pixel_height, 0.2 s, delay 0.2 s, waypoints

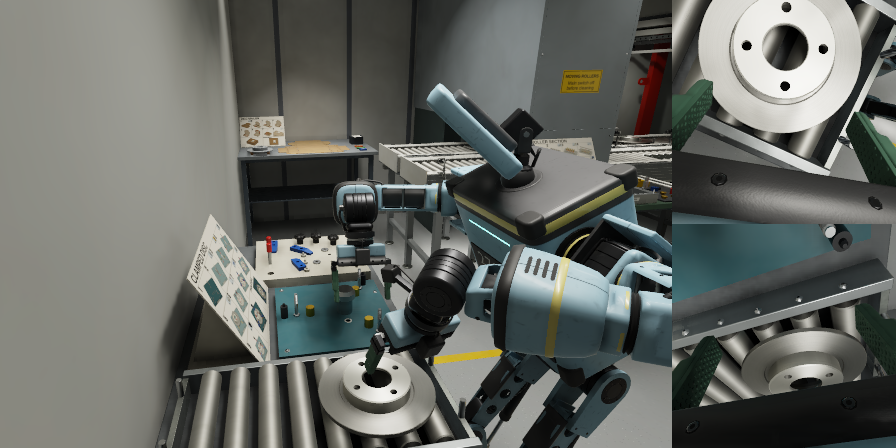R 56 494 869, 3 95 -32, 100 0 8, 110. L 107 453 591, -18 89 42, 91 0 40, 110. Base. Camera 622, 0 34 94, 100 1 0

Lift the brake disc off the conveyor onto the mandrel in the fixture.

R364318127489475498500 L399360149500501501500 B499500500
